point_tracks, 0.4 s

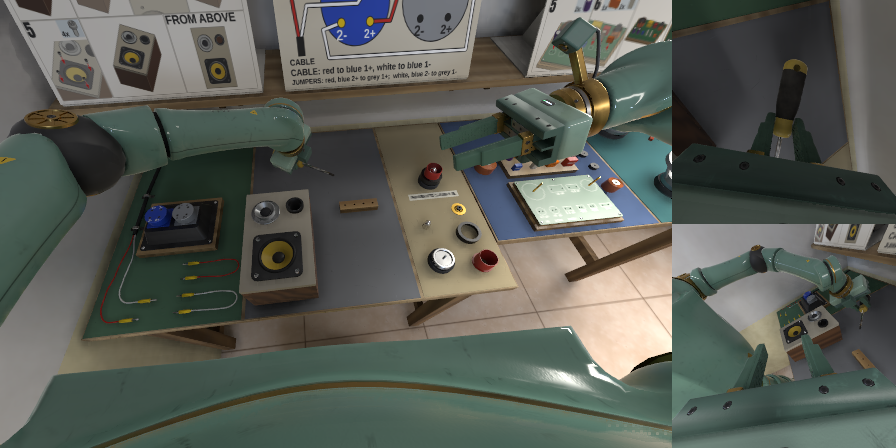R 165 -102 342, -93 27 24, 0 -68 73, 48. L -106 -173 671, -3 5 100, 45 -89 6, 25. Base. Head -5 59. Camera 597, 0 -51 -86
0: (555.4, 116.7, 0.313)
1: (464.5, 161.5, 0.317)
2: (446.8, 138.2, 0.367)
10: (289.0, 142.4, 0.551)
11: (299.6, 151.6, 0.673)
12: (291.8, 166.3, 0.670)
base: (0.000, 0.000, 0.000)
head: (-0.085, 1.036)

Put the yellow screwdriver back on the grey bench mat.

0: (555.4, 116.8, 0.313)
1: (464.6, 161.5, 0.317)
2: (446.8, 138.2, 0.367)
10: (278.5, 151.2, 0.596)
11: (288.6, 163.2, 0.717)
12: (283.0, 167.3, 0.715)
